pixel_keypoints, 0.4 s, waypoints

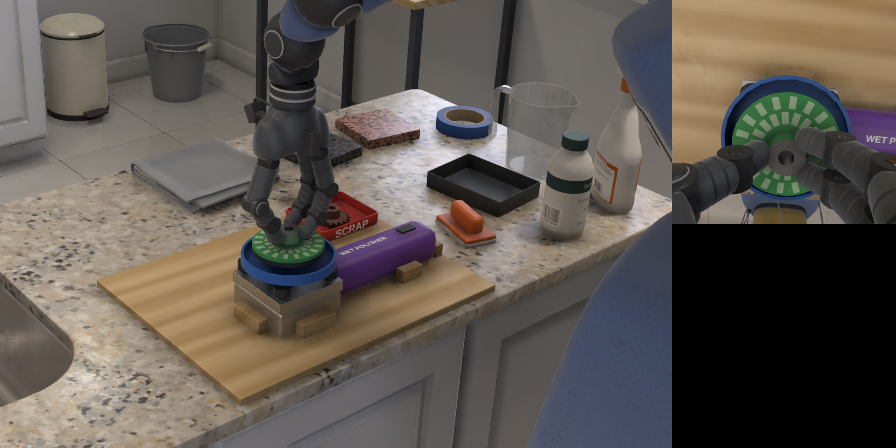R -66 1 1524, -5 88 47, 75 -28 61, 19, tips 0 -22 177, 15 18 178, -15 20 178. Base. Camera 1784, 4 -88 -47

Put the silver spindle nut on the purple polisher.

R455378501443497509461500493t500511496i500493498m500492497
